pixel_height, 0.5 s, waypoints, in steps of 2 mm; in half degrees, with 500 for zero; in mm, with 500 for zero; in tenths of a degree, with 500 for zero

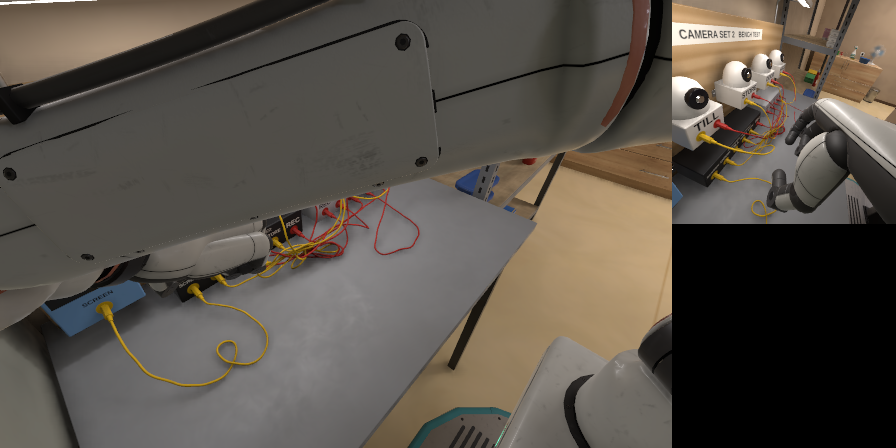R -169 305 308, -22 91 35, 66 -12 74, 31, tips 23 30 157, 23 102 159, 9 62 105, -14 57 94, -30 55 84. Base. Camera 1344, 0 63 78, 100 0 0

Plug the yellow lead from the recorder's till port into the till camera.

R216262520499499498501t500500500i500501500m500500501r500500500l500500500 B500500500
